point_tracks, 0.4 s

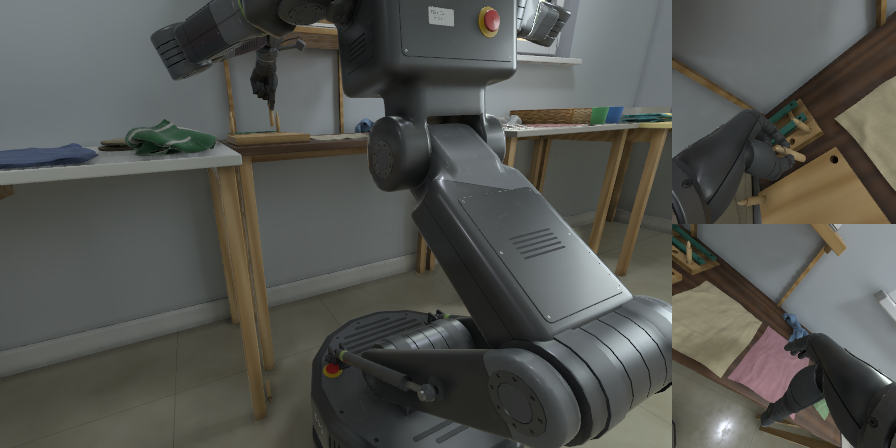R 242 -490 1010, 3 95 32, -42 -27 86, 96, tips 15 -12 123, 21 106 124, 4 106 125, -13 107 122, -28 104 102. L -215 -390 1048, 2 95 32, 41 28 -87, 2, tips 15 -35 124, 16 -59 125, 6 -45 62, -10 -42 56, -22 -42 51. Base. Camera 848, -3 -95 -32
0: (412.5, 26.4, 0.972)
1: (422.8, 66.7, 0.959)
2: (399.9, 72.0, 1.060)
3: (0.015, -0.012, 0.123)
4: (0.021, 0.106, 0.124)
5: (0.004, 0.106, 0.125)
6: (-0.013, 0.107, 0.122)
7: (-0.028, 0.104, 0.102)
10: (266.6, 65.1, 1.010)
11: (270.7, 105.1, 1.039)
12: (269.2, 105.4, 1.057)
13: (0.015, -0.035, 0.124)
14: (0.016, -0.059, 0.125)
15: (0.006, -0.045, 0.062)
16: (-0.010, -0.042, 0.056)
17: (-0.022, -0.042, 0.051)
base: (0.000, 0.000, 0.000)

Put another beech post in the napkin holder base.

0: (412.4, 26.4, 0.972)
1: (422.8, 66.6, 0.960)
2: (399.9, 71.9, 1.060)
10: (277.0, 62.2, 0.965)
11: (281.0, 104.0, 0.993)
12: (279.4, 104.3, 1.011)
13: (0.016, -0.047, 0.121)
14: (0.018, -0.047, 0.122)
